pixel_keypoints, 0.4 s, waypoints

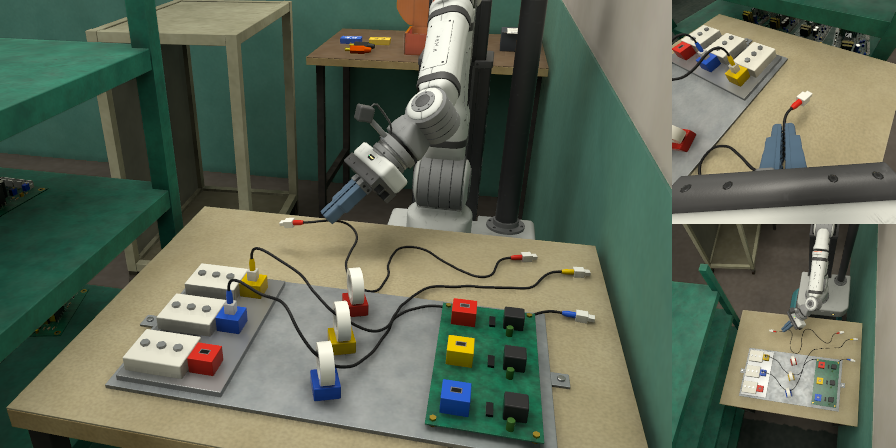R -7 -17 1017, -72 69 4, -36 -42 83, 3. Base. Camera 519, 0 -89 -45

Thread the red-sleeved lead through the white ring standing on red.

R609426442552507439547499436 B500500500
